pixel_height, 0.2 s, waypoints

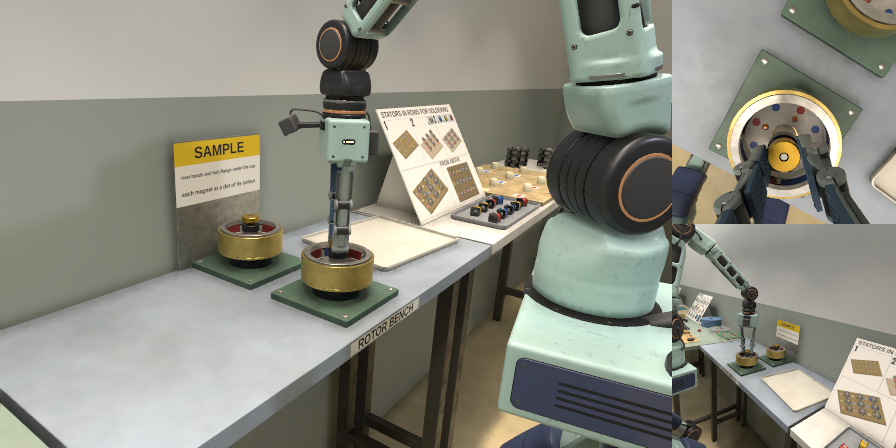R 14 251 761, 0 100 0, -16 0 99, 29. Base. Camera 358, 1 29 96, 100 -4 0

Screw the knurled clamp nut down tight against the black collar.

R338233109500529500489 B500500500
